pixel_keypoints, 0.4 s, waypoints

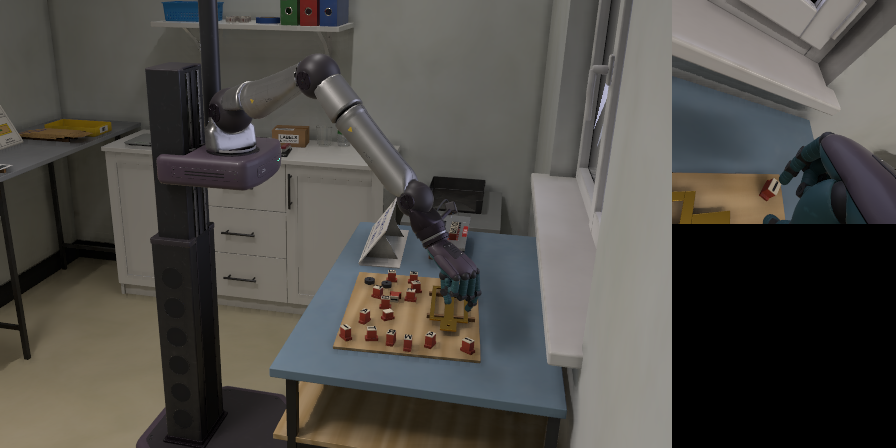R 258 165 1458, -1 94 35, 75 24 -62, 20, tips 15 23 124, 15 71 125, 6 44 75, -10 40 66, -21 39 59. Base. Camera 750, 1 -94 -34

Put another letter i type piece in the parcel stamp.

R636579485622652487640663482t500500500i500500500m500500500r500500500l500500499 B500500500
